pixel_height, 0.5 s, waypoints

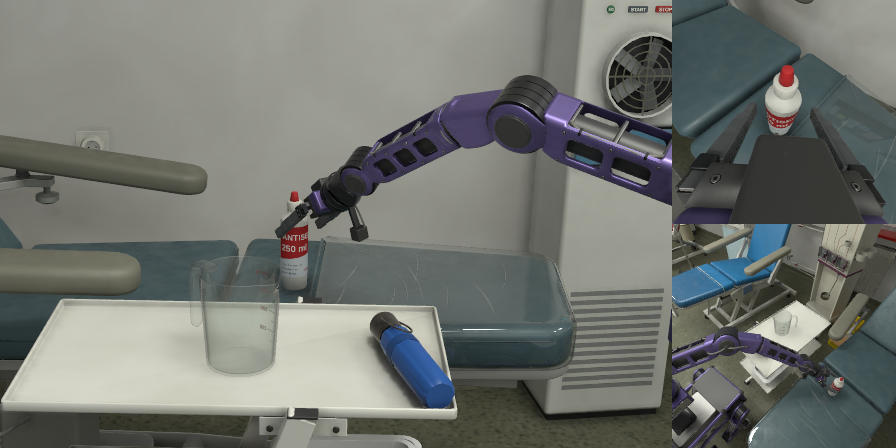R -50 699 1977, -45 64 62, 80 -1 60, 80. Camera 825, 1 33 94, 100 -2 0

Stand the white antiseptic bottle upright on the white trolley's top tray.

R289234100500500500500
